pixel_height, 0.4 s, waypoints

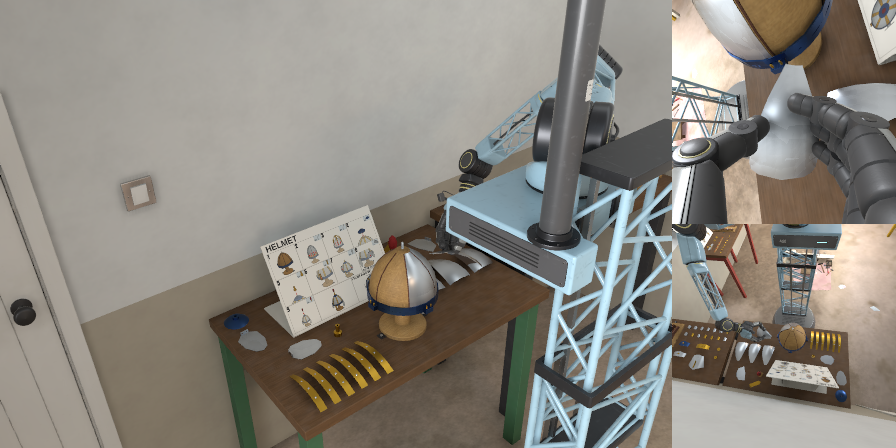R 316 1004 1613, -33 78 -53, -34 42 84, 45, tips 0 -28 175, 30 12 174, 0 40 179, -30 46 178. Base. Camera 1200, -3 49 87, 100 6 0

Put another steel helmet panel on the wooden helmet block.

R434241231491468541485t500524490i500500499m500479495r500482497
